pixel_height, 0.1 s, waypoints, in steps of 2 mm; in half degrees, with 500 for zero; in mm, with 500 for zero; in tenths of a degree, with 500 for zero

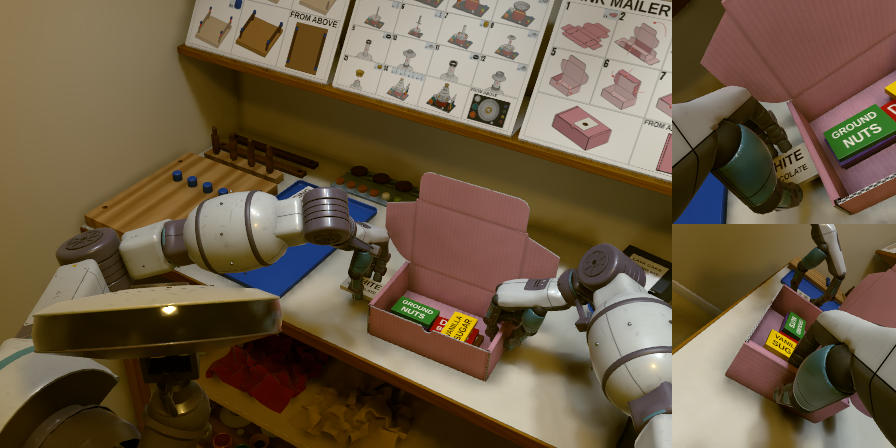R 317 984 1035, -13 99 8, -84 -15 52, 0, tips 21 51 154, 24 76 154, 9 56 78. L 64 964 1181, 1 100 2, -52 2 -85, 43, tips 21 -21 154, 30 -84 155, 6 -86 154. Base. Camera 1852, 0 57 82, 100 0 0

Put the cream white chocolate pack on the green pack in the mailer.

R504338434500501500501t501507498i501493498m500500500 L362268459500502500485t501489498i500507498m500503499 B500500500
